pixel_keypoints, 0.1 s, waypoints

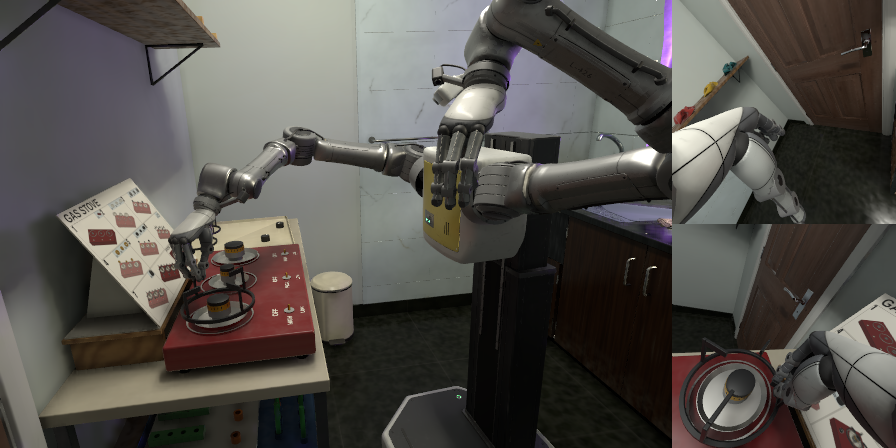R -314 114 941, 10 98 15, -56 18 -81, 0, tips 17 42 134, 26 57 136, 7 56 135, -11 46 60. L 176 -52 600, 4 96 29, 53 -26 81, 104, tips 9 10 133, 25 -112 135, 6 -113 135, -11 -113 131. Base. Camera 535, -4 -96 -28

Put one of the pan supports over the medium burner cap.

R354502503367576505358581499t506546471i492473485m497478486r500499501 L623317500630434500605459500 B500500500
